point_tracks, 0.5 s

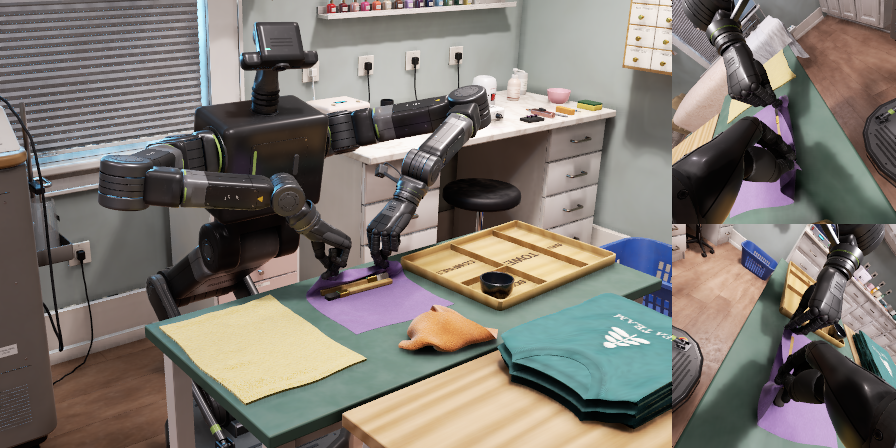R -15 106 1733, -1 94 34, 90 -14 41, 0, tips 15 62 116, 22 51 122, 4 31 116, -10 43 56, -22 42 51. L 101 80 1808, -1 94 34, 70 -23 67, 0, tips 16 -41 125, 24 -51 126, 6 -48 126, -10 -43 56, -22 -42 51. Base. Camera 738, 1 -94 -34
0: (328.6, 219.8, 1.692)
1: (323.8, 274.2, 1.729)
2: (332.4, 272.6, 1.737)
3: (0.015, 0.062, 0.116)
4: (0.022, 0.051, 0.122)
5: (0.004, 0.031, 0.116)
6: (-0.010, 0.043, 0.056)
7: (-0.022, 0.042, 0.051)
10: (382.5, 207.6, 1.767)
11: (383.8, 258.1, 1.815)
12: (377.7, 260.5, 1.801)
13: (0.016, -0.041, 0.125)
14: (0.024, -0.051, 0.126)
15: (0.006, -0.048, 0.126)
16: (-0.010, -0.043, 0.056)
17: (-0.022, -0.042, 0.051)
base: (0.000, 0.000, 0.000)

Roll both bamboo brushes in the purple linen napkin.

0: (340.4, 232.1, 1.663)
1: (335.4, 287.2, 1.700)
2: (344.1, 285.6, 1.708)
3: (0.020, 0.080, 0.102)
4: (0.020, 0.037, 0.115)
5: (0.004, 0.029, 0.114)
6: (-0.011, 0.042, 0.056)
7: (-0.021, 0.042, 0.051)
10: (394.8, 219.2, 1.739)
11: (395.9, 270.1, 1.787)
12: (389.8, 272.6, 1.774)
13: (0.022, -0.086, 0.097)
14: (0.017, -0.028, 0.114)
15: (0.003, -0.026, 0.110)
17: (-0.021, -0.041, 0.051)
